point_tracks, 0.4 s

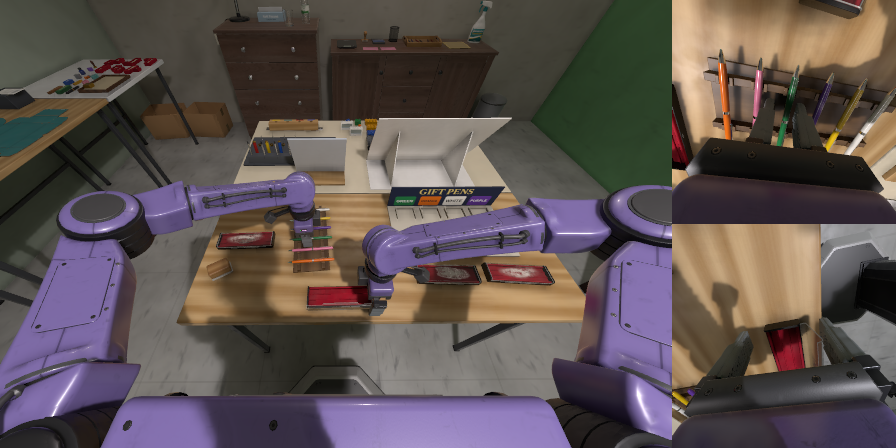R 95 176 581, 0 62 79, 1 79 -62, 94. L -90 46 706, 0 62 78, -9 -78 62, 28. Base. Head 0 52. Camera 612, 0 -62 -78
0: (378.7, 269.6, 0.487)
1: (369.2, 270.6, 0.617)
2: (374.1, 313.4, 0.546)
10: (302.1, 212.5, 0.612)
11: (306.5, 231.4, 0.721)
12: (306.6, 243.9, 0.691)
base: (0.000, 0.000, 0.000)
head: (-0.001, 0.901)

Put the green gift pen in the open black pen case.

0: (378.7, 269.6, 0.487)
1: (369.2, 270.5, 0.617)
2: (374.1, 313.4, 0.546)
10: (302.0, 211.1, 0.604)
11: (306.5, 234.0, 0.704)
12: (306.6, 239.3, 0.692)
